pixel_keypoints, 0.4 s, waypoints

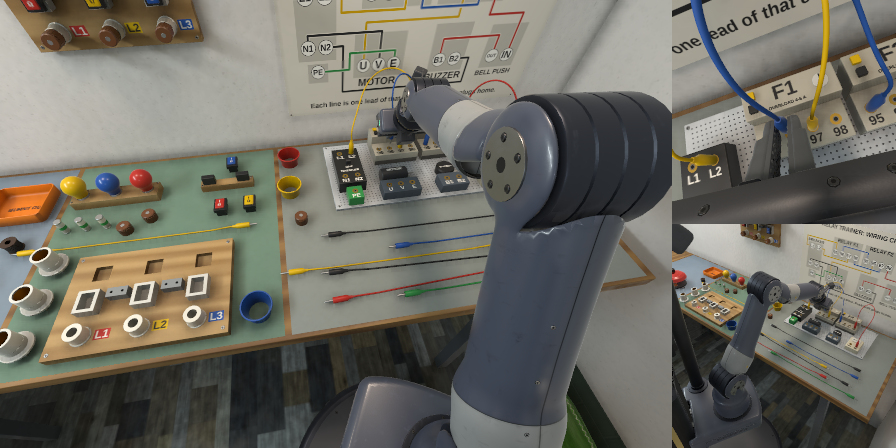R 140 -222 749, -7 -4 100, 99 -9 6, 10. Base. Head 20 52. Camera 545, 0 -61 -79

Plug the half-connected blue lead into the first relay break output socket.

R569346510551368509559367508 B500500500 E496500
